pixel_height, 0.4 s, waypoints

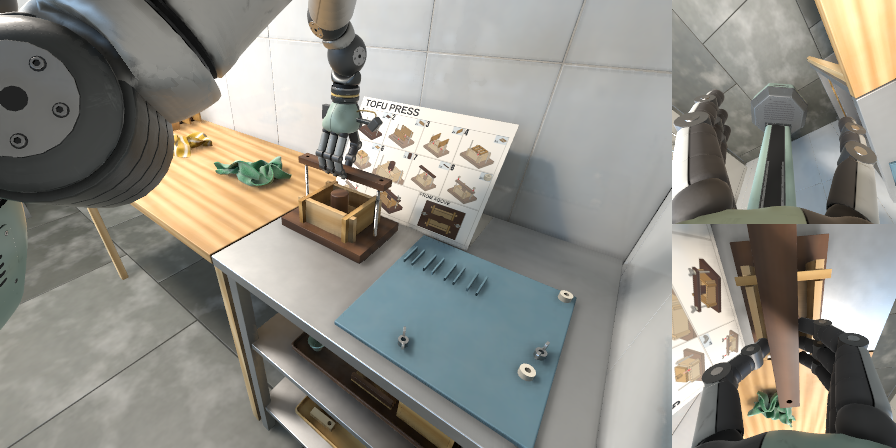R 15 313 711, -3 100 -3, -63 -4 -78, 28, tips 0 -24 144, 23 22 146, 0 22 146, -23 22 146. L -498 295 584, 0 100 0, 98 0 22, 126, tips 0 76 145, 23 -74 147, 0 -74 147, -23 -74 147. Base. Camera 483, 0 55 83, 100 0 0

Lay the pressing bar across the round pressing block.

R339169165501500499486t500521492i500487496m500487496r500487496 L081183189500500500500 B500500500
